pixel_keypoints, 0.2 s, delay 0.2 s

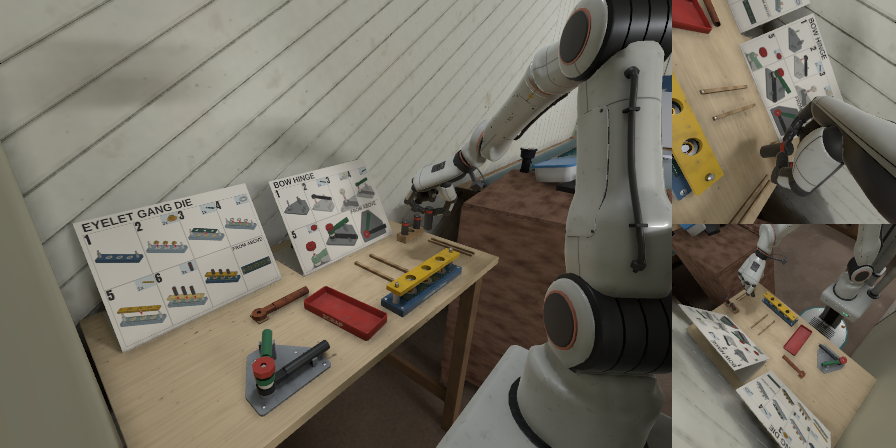R 286 -32 1048, 14 70 70, -92 -16 35, 8, tips 25 47 154, 25 87 156, 9 64 89, -14 61 79, -31 59 72. Base. Camera 546, -2 -92 -39

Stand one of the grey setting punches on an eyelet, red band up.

R605454409606503417599501415t501509496i502490495m500500500r500500500l501500500
